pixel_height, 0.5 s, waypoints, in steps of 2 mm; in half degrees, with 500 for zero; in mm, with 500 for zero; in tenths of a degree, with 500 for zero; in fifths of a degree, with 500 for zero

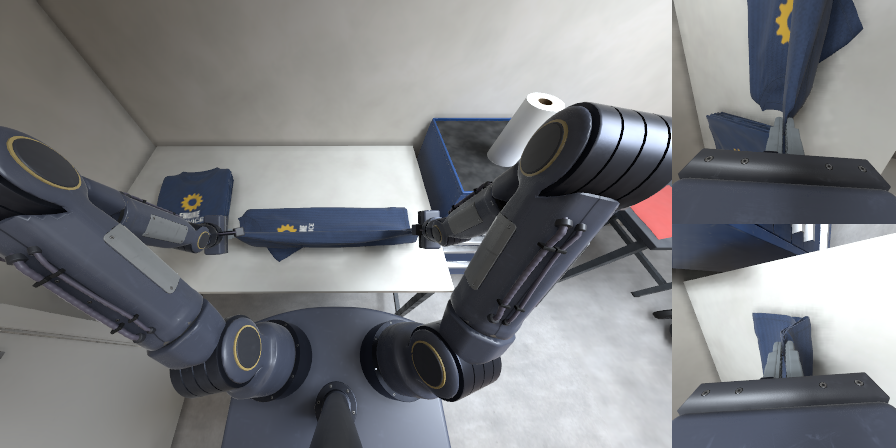R 273 647 394, -2 85 53, 3 53 -85, 5. L -348 647 375, -1 85 53, 2 53 -85, 4. Base. Head 0 57. Camera 1587, 0 84 54, 100 0 0

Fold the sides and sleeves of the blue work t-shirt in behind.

R414254440506500500499 L232260440507499501497 B500500500
